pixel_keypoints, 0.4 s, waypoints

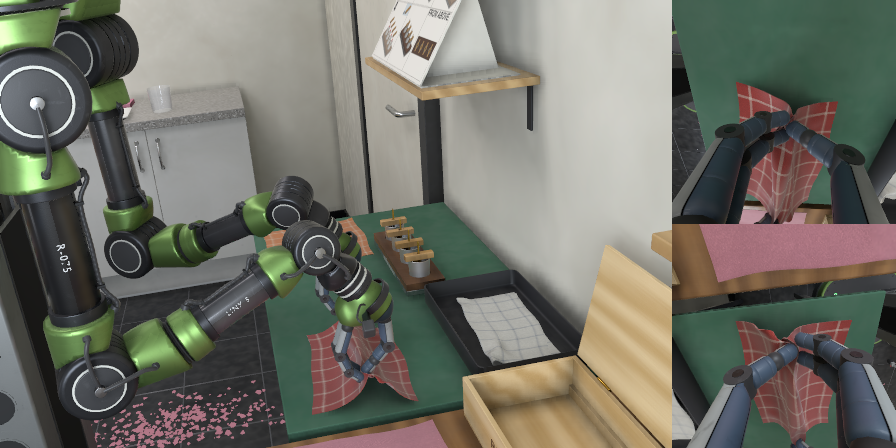R 54 230 1120, 10 92 37, -98 15 -10, 0, tips 0 6 142, 12 20 146, -12 20 146. L 13 160 1309, 10 93 36, 98 -15 12, 0, tips 0 11 143, 12 -3 144, -12 0 146. Base. Camera 695, -10 -92 -37

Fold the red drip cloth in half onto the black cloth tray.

R525584489540682490526685490t500508496i500493497m500492498 L497512490512598491498602491t500491496i500505498m500509495 B500500500
